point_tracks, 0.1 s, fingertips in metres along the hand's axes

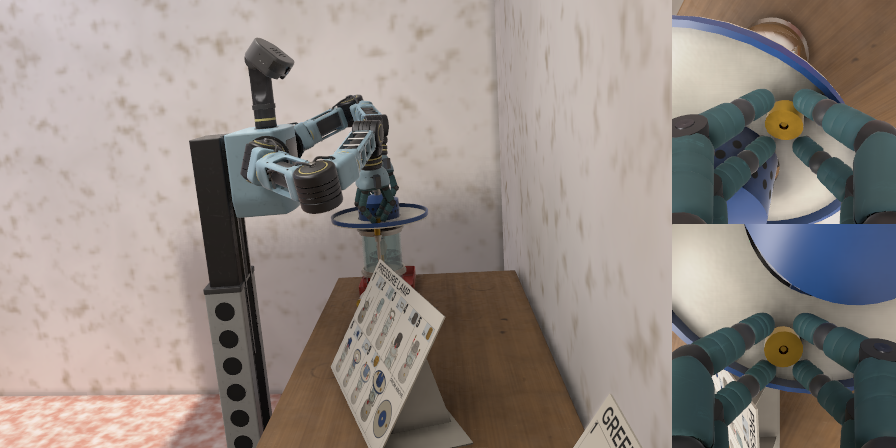R 105 -23 1579, 12 92 38, 96 -20 19, 11, tips 19 -14 131, 19 14 131, -19 14 131, -19 -14 131. L 132 -67 1770, 7 100 4, 83 -8 56, 11, tips 19 13 132, 19 -14 131, -19 -14 131, -19 14 131. Base. Camera 1414, -9 -97 -21
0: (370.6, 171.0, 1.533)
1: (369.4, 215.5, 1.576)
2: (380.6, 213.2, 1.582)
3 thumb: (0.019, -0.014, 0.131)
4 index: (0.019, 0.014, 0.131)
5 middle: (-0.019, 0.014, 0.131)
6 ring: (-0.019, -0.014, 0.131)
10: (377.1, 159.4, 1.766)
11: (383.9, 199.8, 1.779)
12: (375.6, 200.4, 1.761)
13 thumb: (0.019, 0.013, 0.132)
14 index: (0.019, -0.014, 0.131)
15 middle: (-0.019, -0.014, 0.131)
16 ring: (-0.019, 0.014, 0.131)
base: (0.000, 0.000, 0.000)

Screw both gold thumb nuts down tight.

0: (370.9, 173.2, 1.533)
1: (372.6, 217.8, 1.573)
2: (377.8, 215.0, 1.586)
3 thumb: (0.019, -0.008, 0.131)
4 index: (0.019, 0.009, 0.131)
5 middle: (-0.019, 0.009, 0.131)
6 ring: (-0.019, -0.008, 0.131)
10: (377.4, 161.2, 1.766)
11: (381.3, 201.9, 1.780)
12: (378.7, 202.1, 1.762)
13 thumb: (0.019, 0.007, 0.132)
14 index: (0.019, -0.009, 0.131)
15 middle: (-0.019, -0.010, 0.131)
16 ring: (-0.019, 0.009, 0.131)
